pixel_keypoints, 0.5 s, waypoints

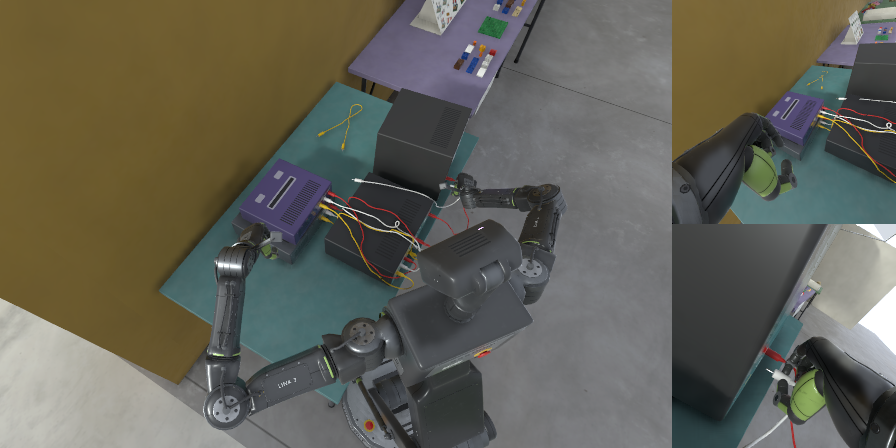R 489 -149 1667, -9 23 97, 35 -91 24, 1, tips 18 35 106, 19 56 108, 7 45 63, -10 43 56, -22 42 51. L -168 58 1097, 40 34 85, 36 80 -48, 11, tips 18 -29 106, 17 -65 107, 6 -43 74, -10 -40 66, -21 -39 60. Base. Camera 1391, 0 -51 -86

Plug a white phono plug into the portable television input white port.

R626429500615445501615443499t501516491i504483488m500499501r500500500l501499500 L412509499439539498436522501t500500500i500500500m500500500r500500499l500500500 B500500500
